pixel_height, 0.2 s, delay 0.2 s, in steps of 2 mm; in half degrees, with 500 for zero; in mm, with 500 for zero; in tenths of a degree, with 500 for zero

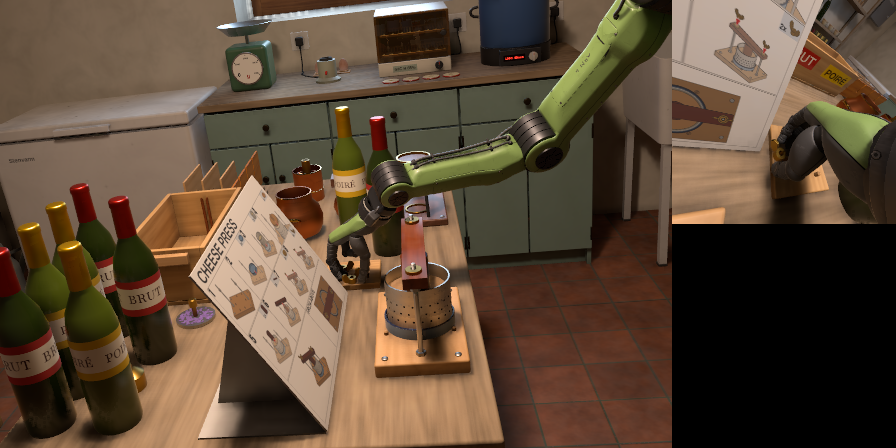R -45 617 1270, 0 100 0, -85 0 53, 30, tips 15 24 124, 24 69 125, 6 69 125, -10 40 66. Base. Camera 1408, -5 37 93, 99 12 0

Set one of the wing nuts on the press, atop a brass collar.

R350274395500500500491t500505500i500496500m500495500r500500500
